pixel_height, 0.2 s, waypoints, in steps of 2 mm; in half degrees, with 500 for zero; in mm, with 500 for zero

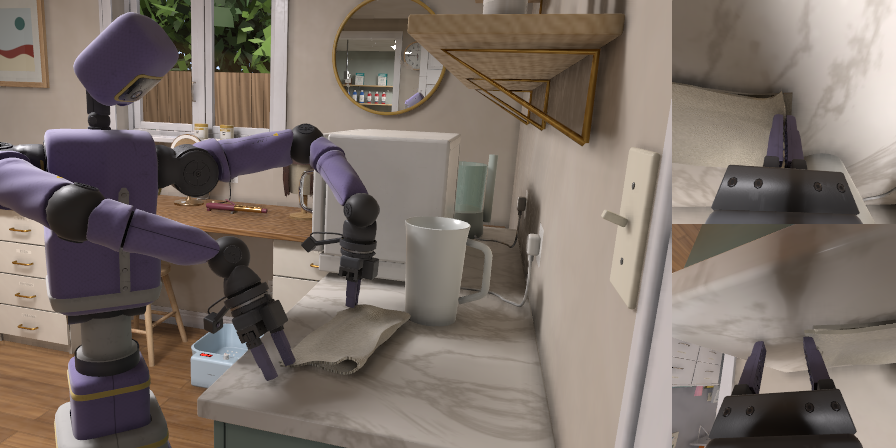R -71 383 766, 46 86 -21, 42 -1 91, 43. L 46 363 1006, -5 100 2, 42 1 91, 2. Camera 1280, 1 21 98, 100 -4 0

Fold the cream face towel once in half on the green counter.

R277365448499500501501 L355302454500500500498
